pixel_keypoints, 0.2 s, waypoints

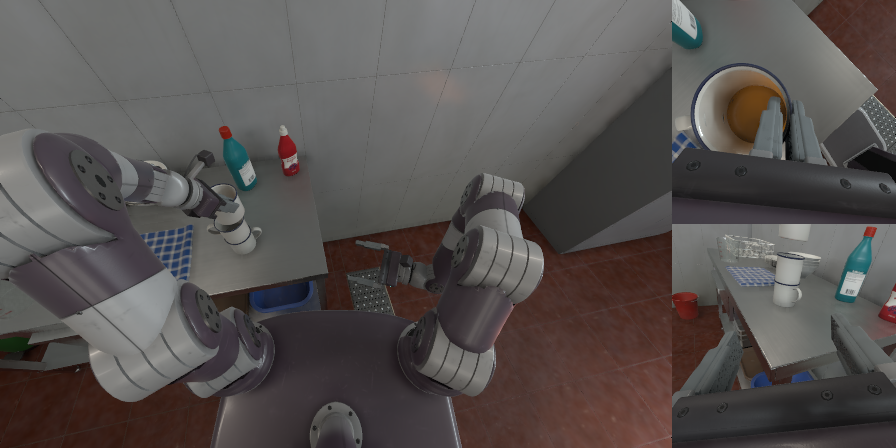R 59 108 698, -96 -19 21, 24 -94 25, 94. L -281 -50 635, 27 11 96, 75 61 -27, 11. Head 0 56. Camera 771, 0 -56 -83

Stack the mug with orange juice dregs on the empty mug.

R560567501515582500523526500 L353460531392476529387469524
